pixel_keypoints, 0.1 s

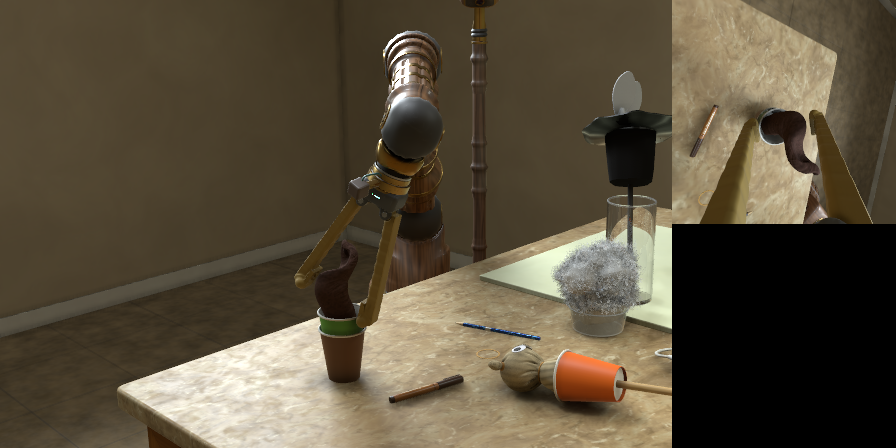R 0 122 1552, -37 84 39, -81 -49 31, 103. Camera 669, -4 -96 -26

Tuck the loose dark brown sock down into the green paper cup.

R526517500528634500471580499
